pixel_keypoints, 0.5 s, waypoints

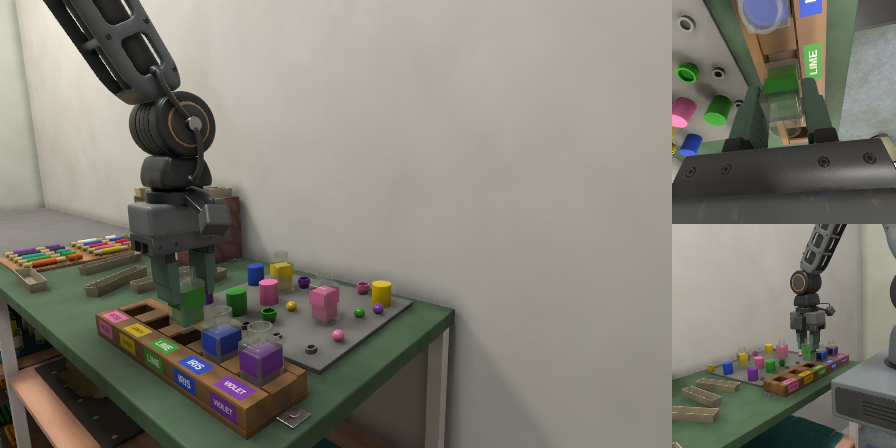R -182 75 463, 1 98 18, -62 14 -77, 33. Base. Camera 250, -1 -98 -18

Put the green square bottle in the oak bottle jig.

R344471511359612484344620539
